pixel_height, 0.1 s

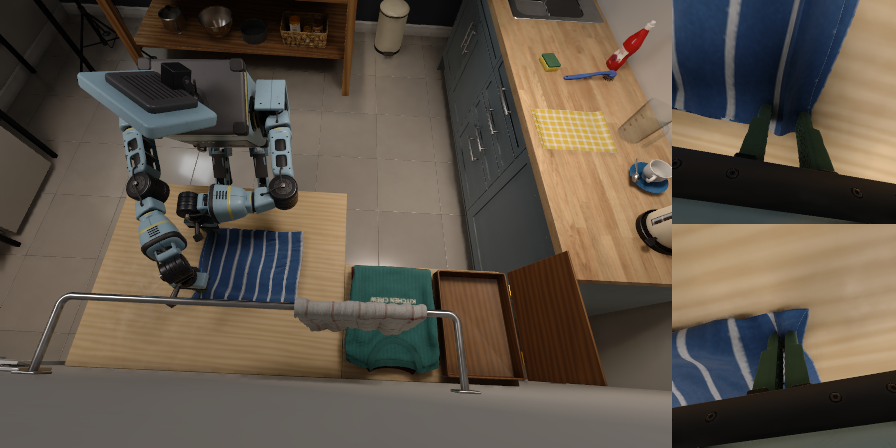R -442 1116 247, 1 100 -7, -100 1 6, 4. L -436 1115 473, 5 100 -1, -100 5 5, 27. Base. Camera 1131, 3 91 42, 100 -4 0

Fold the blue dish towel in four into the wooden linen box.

R200289011500500500502 L213231012500500499501 B500500500
